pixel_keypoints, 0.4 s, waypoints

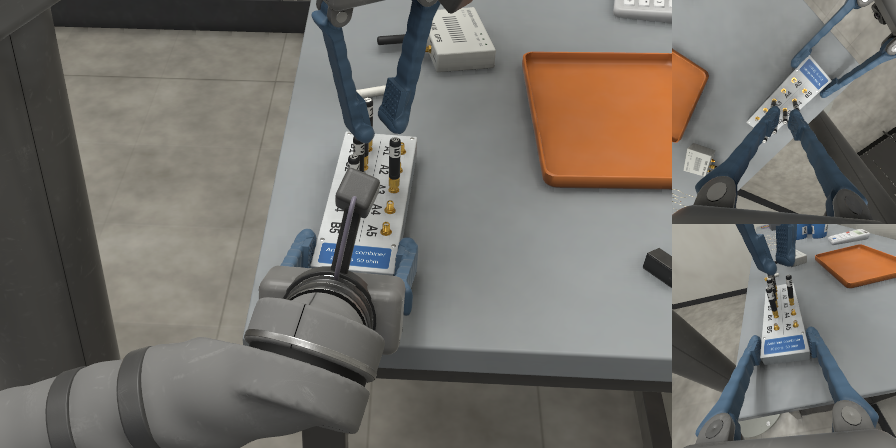R 16 27 887, 14 -24 96, 99 8 -12, 69. L 34 -90 891, 1 78 63, -91 27 -32, 14. Camera 604, -1 -78 -63

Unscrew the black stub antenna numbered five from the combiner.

R499614500471542499566554500 L561171527540366525575351525
